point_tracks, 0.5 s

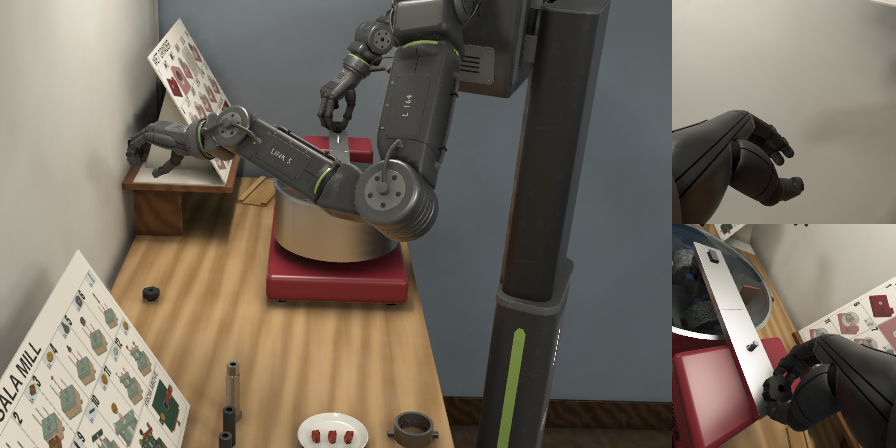R 5 -216 1840, -2 91 42, -83 21 -51, 23, tips 10 23 104, 21 58 105, 6 58 105, -8 34 50, -18 33 45. L -309 -99 1404, -57 63 52, 73 69 -4, 22, tips 12 -22 104, 18 -57 106, 3 -57 106, -11 -58 102, -23 -59 92. Base. Camera 795, 5 -91 -40
0: (338.8, 69.0, 1.790)
1: (345.6, 121.8, 1.851)
2: (329.1, 124.9, 1.829)
3: (0.010, 0.023, 0.104)
4: (0.021, 0.058, 0.105)
5: (0.006, 0.058, 0.105)
6: (-0.008, 0.034, 0.050)
7: (-0.018, 0.033, 0.045)
10: (183.1, 112.5, 1.341)
11: (157.8, 172.2, 1.403)
12: (139.5, 154.7, 1.405)
13: (0.012, -0.022, 0.104)
14: (0.018, -0.057, 0.106)
15: (0.003, -0.057, 0.106)
16: (-0.011, -0.058, 0.102)
17: (-0.023, -0.059, 0.092)
base: (0.000, 0.000, 0.000)

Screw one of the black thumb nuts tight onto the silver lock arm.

0: (339.1, 68.2, 1.791)
1: (342.6, 123.9, 1.834)
2: (331.0, 121.7, 1.845)
3: (0.014, 0.039, 0.099)
4: (0.019, 0.049, 0.103)
5: (0.005, 0.049, 0.102)
6: (-0.008, 0.035, 0.048)
7: (-0.018, 0.034, 0.043)
10: (183.0, 112.2, 1.342)
11: (157.8, 171.9, 1.404)
12: (139.5, 154.5, 1.406)
14: (0.018, -0.056, 0.106)
base: (0.000, 0.000, -0.001)
